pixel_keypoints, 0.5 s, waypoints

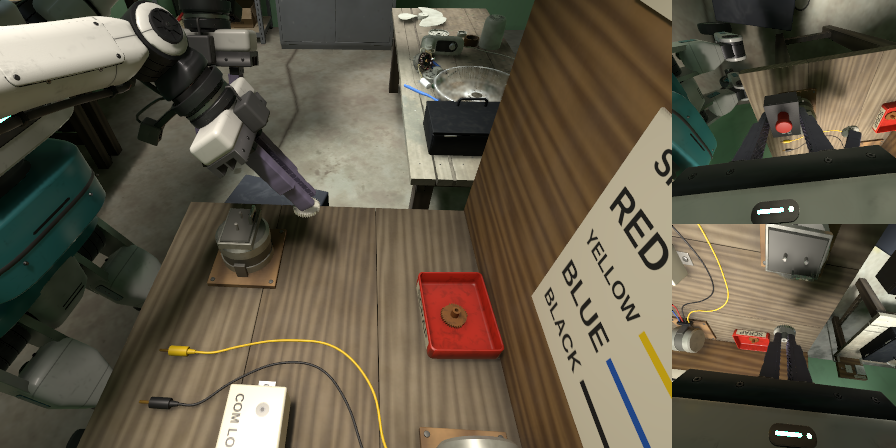R -46 -40 540, 58 57 58, 5 -74 68, 11. L -186 -131 611, -1 90 44, 100 4 -5, 50. Base. Camera 516, -1 -68 -73

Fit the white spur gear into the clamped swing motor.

R328381494396476502399462489 L376261500404380501368378499
